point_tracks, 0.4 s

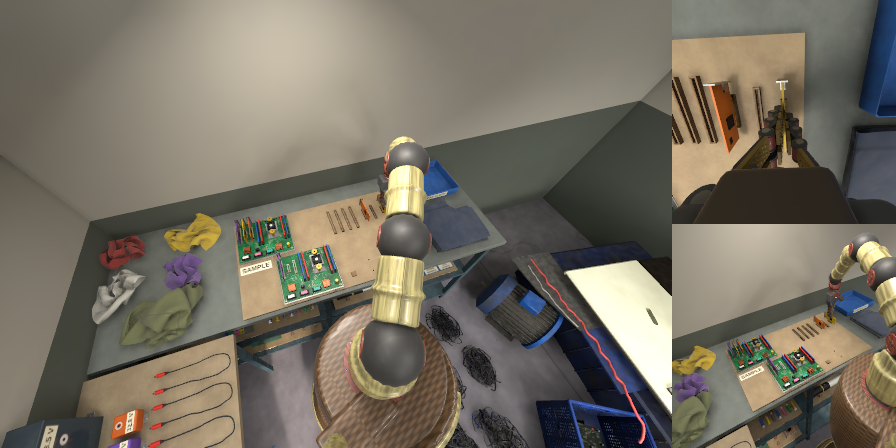R 244 -112 1275, 0 59 81, 95 -25 18, 2. Base. Camera 1045, 0 -58 -81
0: (386.8, 184.4, 1.178)
1: (380.8, 201.6, 1.273)
2: (384.7, 200.6, 1.277)
base: (0.000, 0.000, 0.000)

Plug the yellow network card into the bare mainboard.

0: (387.1, 182.7, 1.170)
1: (381.2, 200.1, 1.265)
2: (384.8, 199.2, 1.269)
